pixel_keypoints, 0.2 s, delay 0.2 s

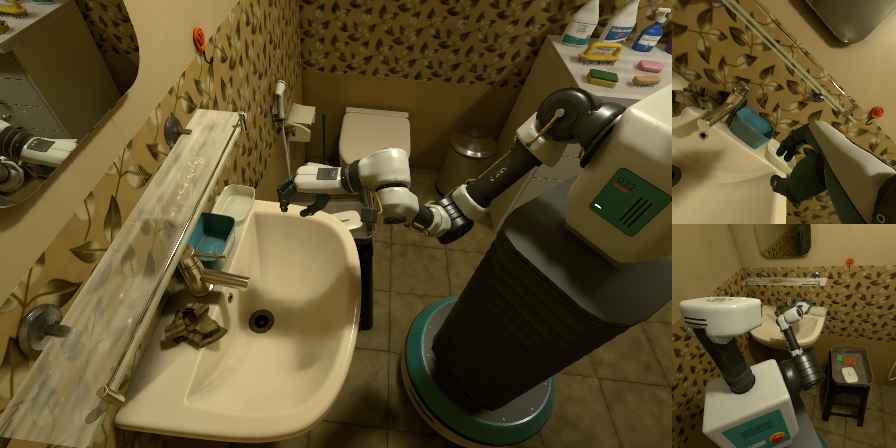R -87 -34 760, -48 48 73, -87 -38 -32, 27, tips 15 26 124, 23 67 125, 6 67 125, -10 40 66, -21 39 59. Base. Camera 1566, 3 -63 -77

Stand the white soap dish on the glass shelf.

R461415537453472532437464540t501500500i500500500m500500500r500500500l500500500 B500500500
